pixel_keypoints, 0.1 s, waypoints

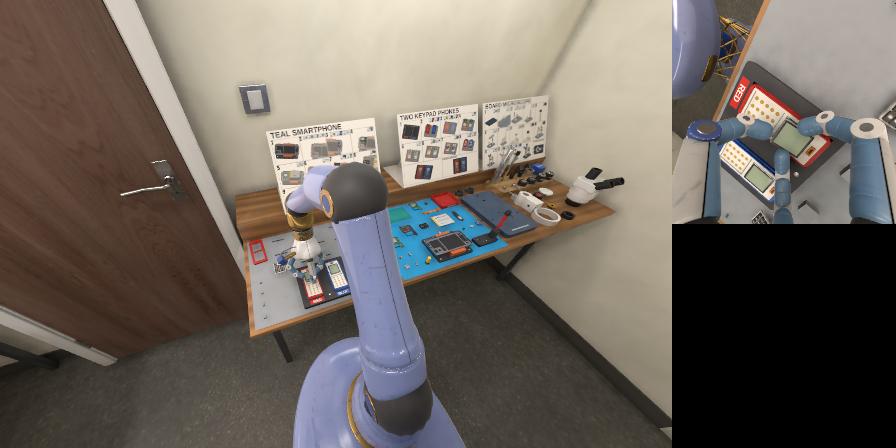R -82 173 723, 9 91 40, -36 -34 87, 32, tips 0 -22 131, 23 11 132, -22 10 131. Base. Camera 648, 0 -72 -69

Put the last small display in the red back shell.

R468530498475584505472573493t500498501i497500499m503501500 B500500500
